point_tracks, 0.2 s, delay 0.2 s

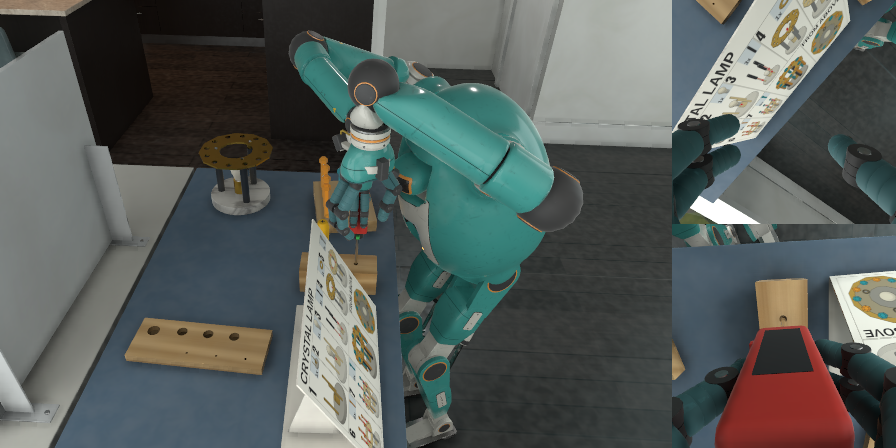R 53 -20 1216, -1 80 60, -5 60 -80, 36, tips 0 -26 145, 12 26 146, -12 27 146. L 47 -5 875, -2 80 60, 83 -32 45, 60, tips 0 39 145, 12 -38 146, -12 -38 146. Base. Camera 933, 2 -80 -60
0: (360.0, 169.5, 1.144)
1: (357.9, 207.3, 1.238)
2: (357.6, 221.4, 1.194)
3: (0.000, -0.026, 0.145)
4: (0.012, 0.026, 0.146)
5: (-0.012, 0.027, 0.146)
10: (367.7, 156.4, 0.803)
11: (382.6, 212.4, 0.893)
12: (343.5, 227.6, 0.856)
13: (0.000, 0.039, 0.145)
14: (0.012, -0.038, 0.146)
15: (-0.012, -0.038, 0.146)
base: (0.000, 0.000, 0.000)

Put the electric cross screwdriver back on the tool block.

0: (359.2, 185.5, 1.170)
1: (357.2, 223.2, 1.258)
2: (357.0, 233.8, 1.226)
3: (0.000, 0.001, 0.134)
4: (0.012, 0.005, 0.139)
5: (-0.012, 0.005, 0.139)
10: (367.7, 156.3, 0.803)
11: (382.7, 212.3, 0.893)
12: (343.5, 227.5, 0.856)
